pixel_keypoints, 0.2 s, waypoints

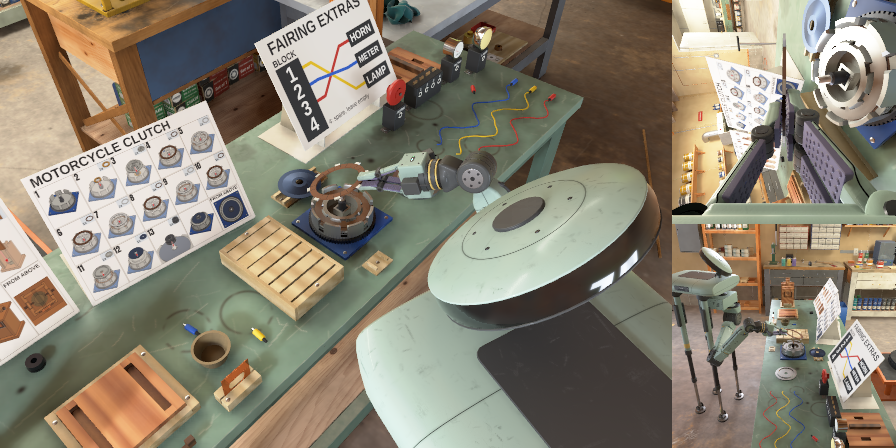R 67 -99 1274, -87 2 50, 34 76 56, 3. Base. Camera 1837, -1 -70 -72

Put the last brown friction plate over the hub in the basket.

R585449536533441526534449524
